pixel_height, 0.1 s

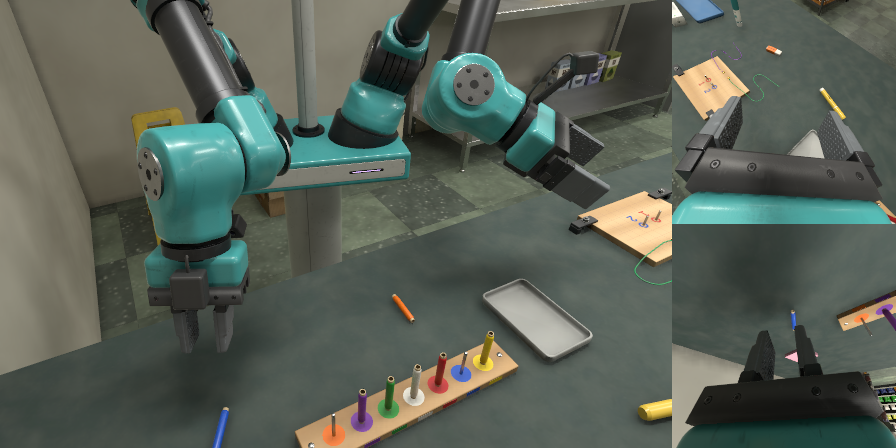R -148 390 338, 0 96 -28, 100 1 2, 28. L 323 283 513, 85 44 -30, -36 7 -93, 94. Camera 485, -1 58 82, 100 1 0

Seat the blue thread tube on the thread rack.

R214372073493503499500 L606159199503492501500
